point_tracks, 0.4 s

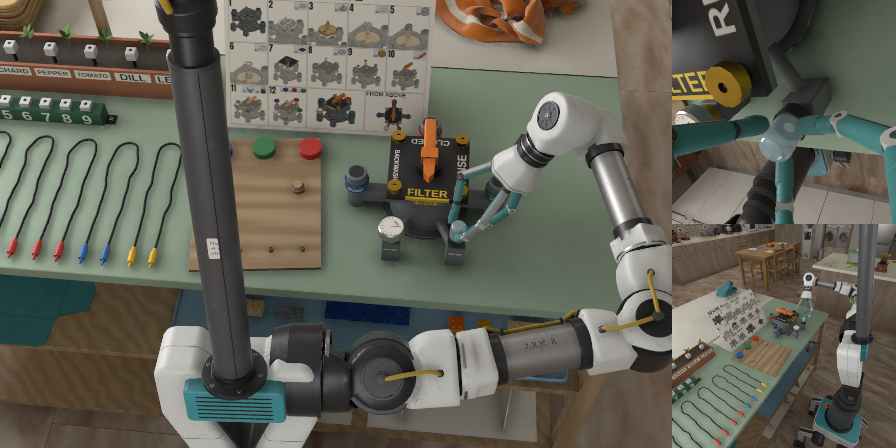R 226 8 1587, -47 60 65, 61 75 -25, 28, tips 0 -21 199, 16 9 199, -20 12 199. Base. Camera 1411, -2 -57 -82
0: (499.9, 185.8, 1.510)
1: (451.8, 217.4, 1.593)
2: (469.1, 237.6, 1.581)
3: (0.000, -0.021, 0.199)
4: (0.016, 0.009, 0.199)
5: (-0.020, 0.012, 0.199)
base: (0.000, 0.000, 0.000)

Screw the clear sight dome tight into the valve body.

0: (501.1, 178.7, 1.494)
1: (452.6, 209.2, 1.583)
2: (475.9, 234.2, 1.567)
3: (0.000, -0.027, 0.199)
4: (0.023, 0.014, 0.199)
5: (-0.025, 0.014, 0.199)
